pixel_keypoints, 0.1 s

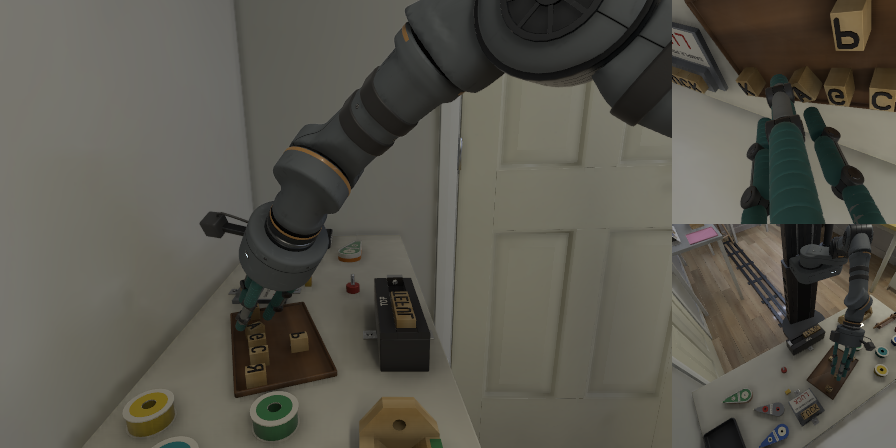R -129 133 591, -38 63 68, 51 75 -42, 37. Base. Camera 320, -4 -97 -25

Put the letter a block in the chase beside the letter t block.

R437573503411618498422654507 B500500500
